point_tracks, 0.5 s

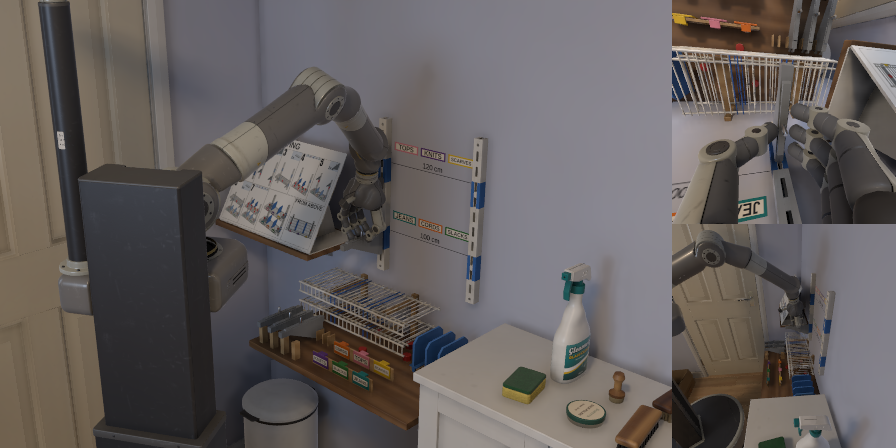R 76 23 2337, -3 82 57, -71 -42 57, 14, tips 0 -20 175, 30 17 178, 0 17 178, -30 17 178. Base. Camera 1131, 0 -94 -34
0: (364.5, 195.1, 2.269)
1: (366.8, 233.9, 2.328)
2: (357.9, 228.6, 2.347)
3: (0.000, -0.020, 0.175)
4: (0.030, 0.017, 0.178)
5: (0.000, 0.017, 0.178)
6: (-0.030, 0.017, 0.178)
base: (0.000, 0.000, 0.000)

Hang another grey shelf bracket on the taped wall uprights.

0: (345.7, 189.3, 2.209)
1: (348.5, 230.1, 2.264)
2: (338.7, 224.5, 2.285)
3: (0.000, -0.021, 0.175)
4: (0.030, 0.019, 0.178)
5: (0.000, 0.019, 0.178)
6: (-0.030, 0.019, 0.178)
